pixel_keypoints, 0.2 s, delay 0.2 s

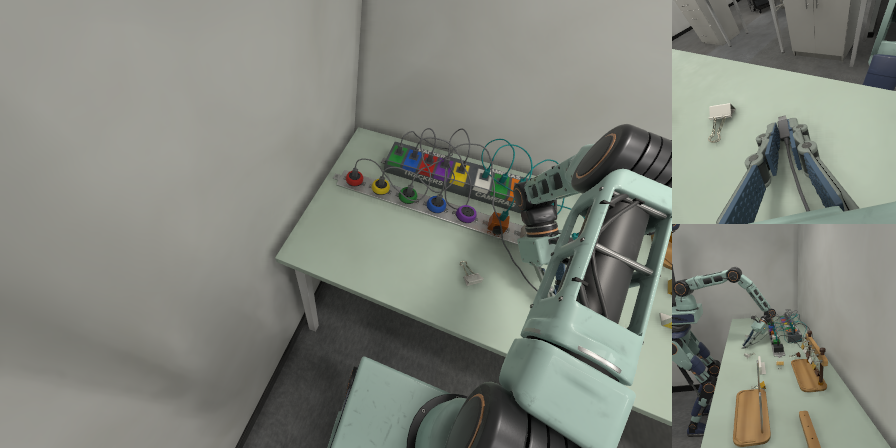R 529 201 715, 23 97 2, -96 23 -16, 15. Base. Camera 725, 0 -58 -82

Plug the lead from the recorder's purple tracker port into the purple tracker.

R735525400740602425732605429 B500500500
